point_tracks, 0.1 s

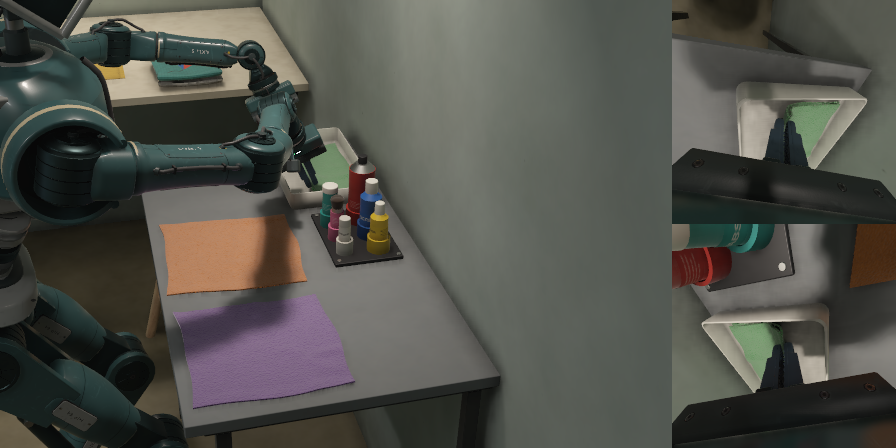R -54 -93 1949, 29 61 74, -90 44 -1, 3. L -105 -193 2122, 40 86 32, 90 -43 1, 3. Base. Camera 947, 2 -86 -50
0: (290.7, 139.8, 1.860)
1: (314.2, 176.1, 1.949)
2: (304.2, 181.0, 1.949)
10: (266.5, 90.2, 2.084)
11: (293.5, 135.8, 2.122)
12: (284.2, 140.2, 2.122)
base: (0.000, 0.000, 0.000)

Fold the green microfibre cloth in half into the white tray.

0: (287.3, 144.7, 1.863)
1: (309.4, 181.6, 1.952)
2: (299.0, 186.3, 1.951)
10: (263.3, 94.8, 2.088)
11: (288.7, 141.1, 2.126)
12: (279.2, 145.2, 2.126)
